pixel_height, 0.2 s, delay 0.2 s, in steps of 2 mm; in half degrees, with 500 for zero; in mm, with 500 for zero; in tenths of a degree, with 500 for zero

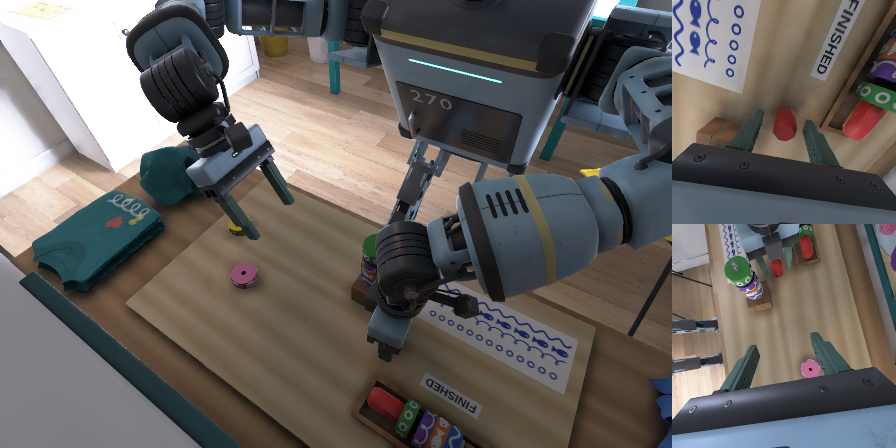R -119 418 387, 42 87 -27, -55 0 -84, 72. L 67 570 257, 0 100 1, -46 1 -89, 56. Base. Camera 1416, -3 75 66, 100 4 0

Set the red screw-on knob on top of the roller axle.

R268213500 L392337420500500500444 B500500500
